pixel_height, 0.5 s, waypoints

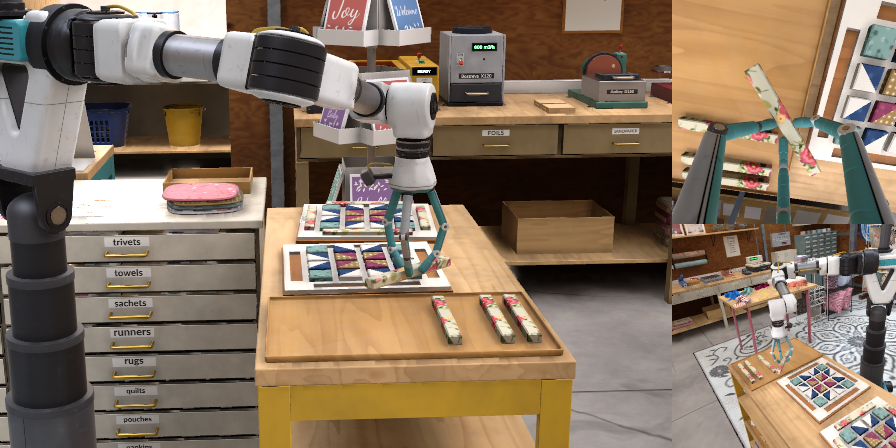R 132 532 1717, 0 100 0, 29 0 96, 27, tips 0 -19 199, 19 11 200, -16 8 199. Base. Camera 605, 0 25 97, 100 1 0

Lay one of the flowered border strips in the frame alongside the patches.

R379259072501548501485t500502500i494496498m503500499 B500500500
